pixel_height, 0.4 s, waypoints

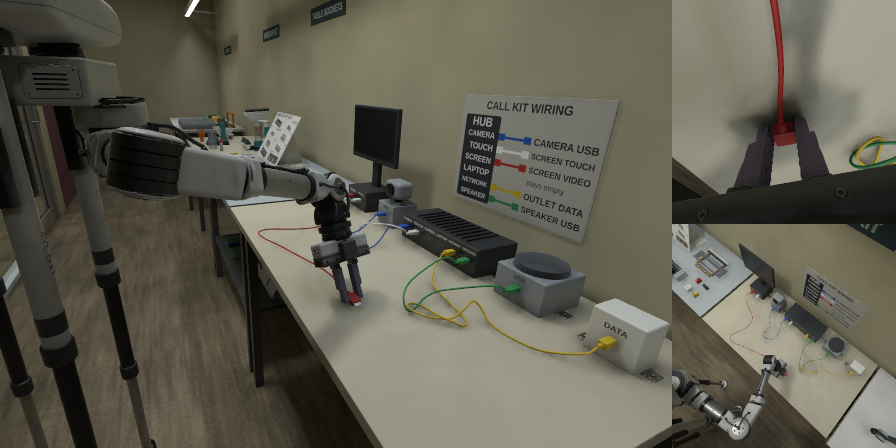R 41 409 697, 26 91 -31, 86 -7 50, 22. Base. Camera 425, 1 34 94, 100 -2 0

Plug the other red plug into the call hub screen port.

R350294015496500506499 B500500500
